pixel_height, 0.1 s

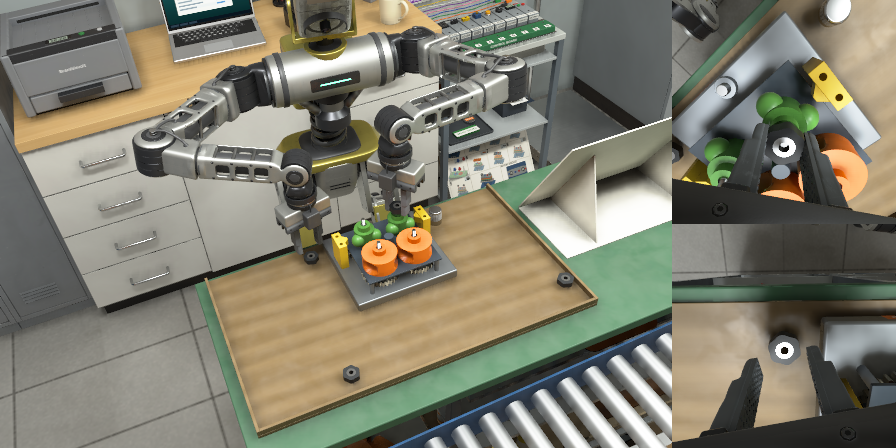R -155 1001 1072, 0 100 0, 83 0 55, 40. L 45 929 1091, 0 100 0, 84 0 -54, 29. Base. Camera 1065, -6 66 75, 100 9 0

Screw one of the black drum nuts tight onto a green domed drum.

R308242064 L396206135500521499489 B500500500
